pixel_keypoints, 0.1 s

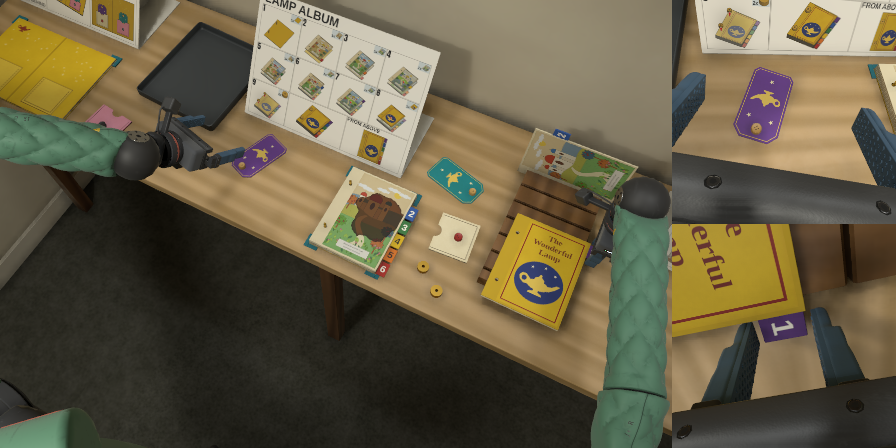R 534 58 1253, -1 47 88, 47 -78 42, 40. L -240 -179 1245, 57 -28 77, 74 59 -33, 110. Base. Camera 1193, -3 -46 -89

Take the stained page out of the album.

R784498493754558492764519494 L337384500404394500362343500 B500500500
